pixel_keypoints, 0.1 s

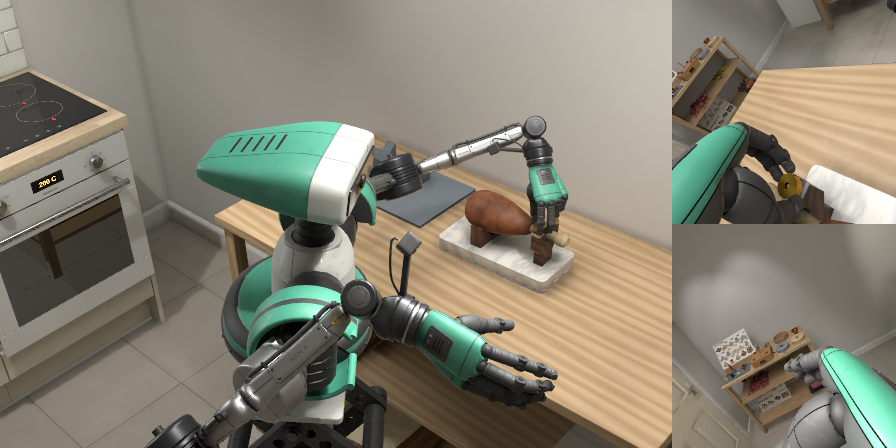R 246 164 1144, 92 14 36, 26 46 -85, 96, tips 15 -12 123, 21 106 124, 4 106 125, -13 107 122, -28 104 102. L 468 1 2036, 6 83 56, -18 -54 82, 23, tips 16 -28 124, 23 -66 125, 5 -65 125, -9 -40 58, -22 -40 52. Base. Camera 1325, -6 -83 -56

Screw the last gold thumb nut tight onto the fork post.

R606673500 L704432500694491501707507499t500501500i500498500m500497500r500500500l501499499 B500500500
